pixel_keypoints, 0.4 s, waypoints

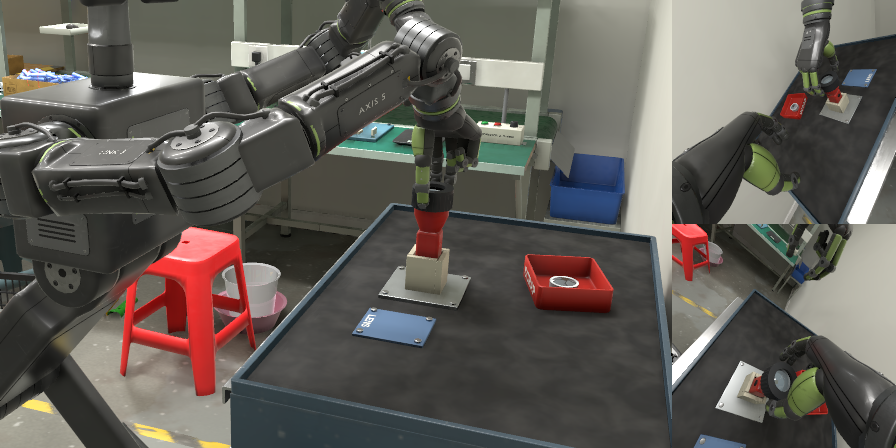R 132 -46 1079, -2 95 31, 42 -28 86, 64, tips 15 8 125, 24 86 126, 6 86 126, -10 40 66, -21 39 59. L 140 -196 1264, 0 95 31, -66 -23 72, 52, tips 15 -13 124, 24 -80 125, 6 -80 125, -10 -40 66, -21 -39 59. Base. Camera 458, 3 -94 -33

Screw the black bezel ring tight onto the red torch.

R600316500598460500591436502t500500500i500500500m500500500r500500500l500500500 L589199501t499500500i500500500m500500500r500500500l501500499 B500500500
